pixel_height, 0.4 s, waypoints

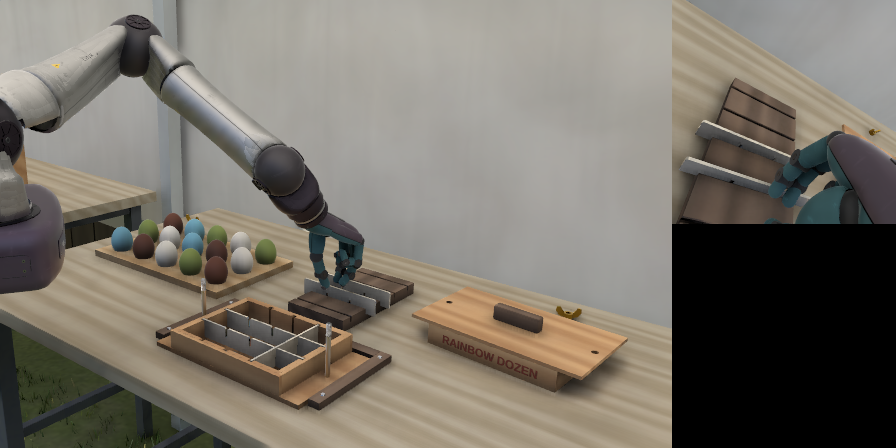R 8 443 1120, 2 100 0, 81 -1 59, 16, tips 15 32 125, 23 63 125, 6 63 125, -10 40 66, -21 40 59. Base. Camera 515, 1 29 96, 100 -3 0

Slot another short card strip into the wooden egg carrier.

R339276063499468502501t500500500i500501499m500500499r500500500l499500500 B499500500
